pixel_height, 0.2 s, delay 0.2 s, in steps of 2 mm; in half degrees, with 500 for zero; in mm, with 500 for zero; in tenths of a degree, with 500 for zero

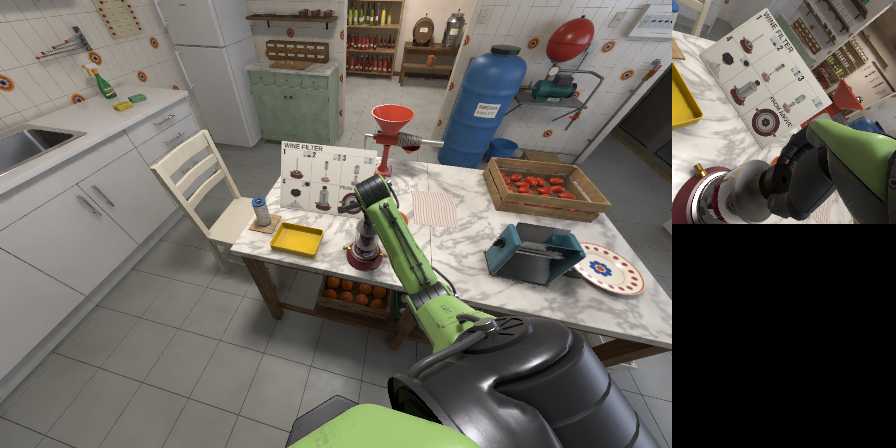R 112 541 532, 25 97 3, -7 -1 100, 35, tips 15 22 124, 23 72 125, 6 71 125, -10 40 61. Base. Camera 1566, 0 74 68, 100 0 0

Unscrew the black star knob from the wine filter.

R369216512526419443485t501515496i499492499m500493498r500501497 B500500500
